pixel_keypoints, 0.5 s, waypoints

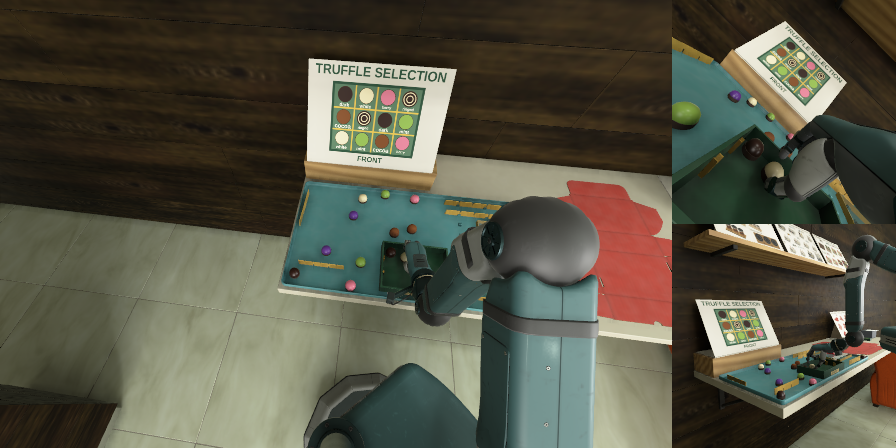R 208 94 835, 2 11 99, 4 -99 11, 19, tips 15 23 125, 15 71 126, 6 43 73. Base. Head 55 58. Camera 797, 0 -53 -85

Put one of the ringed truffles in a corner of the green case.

R579550505569553508569529502t500500500i500500500m500501501 B500500500 E499500
